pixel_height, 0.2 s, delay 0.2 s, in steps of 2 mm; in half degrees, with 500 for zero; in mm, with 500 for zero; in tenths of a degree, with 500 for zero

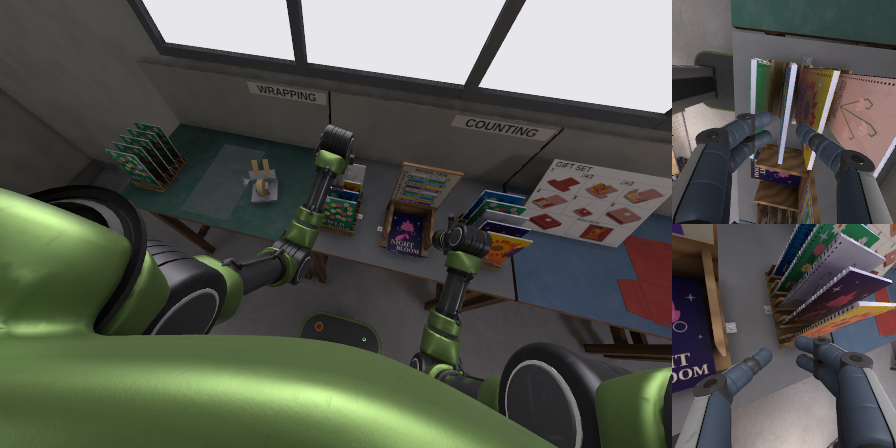R 418 726 314, 61 74 28, 79 -53 -32, 25, tips 0 -22 145, 12 20 146, -12 21 147. L 13 656 513, -2 99 -12, 22 12 97, 25, tips 0 22 146, 12 -21 147, -12 -20 146. Base. Camera 1693, 0 88 47, 100 0 0

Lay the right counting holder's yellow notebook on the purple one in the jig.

R485231516510584537501t500501500i500499500m500500500 L339183518500500500499t500500500i500500500m500499500 B500500500
